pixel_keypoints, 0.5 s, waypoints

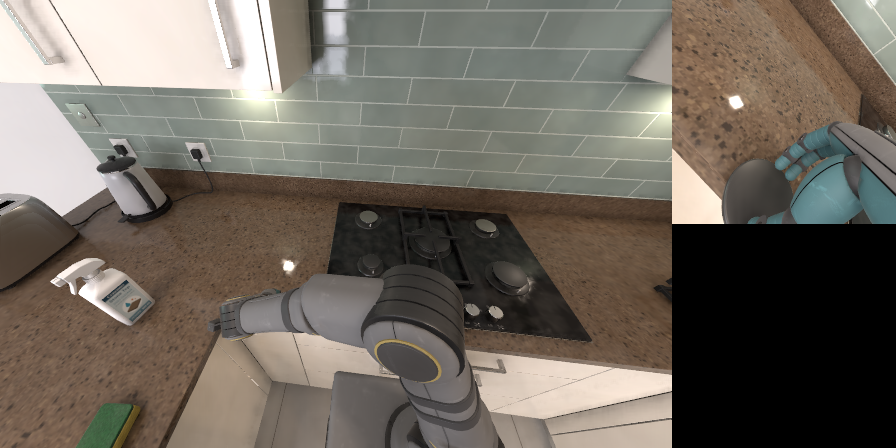R -173 241 604, 1 76 65, 8 -64 76, 46, tips 13 10 104, 18 68 105, 3 68 105. Base. Head 6 43. Camera 619, 0 -73 -68

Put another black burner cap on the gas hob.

R416644426430666509436626471t500500500i500500500m500501500 B500500500
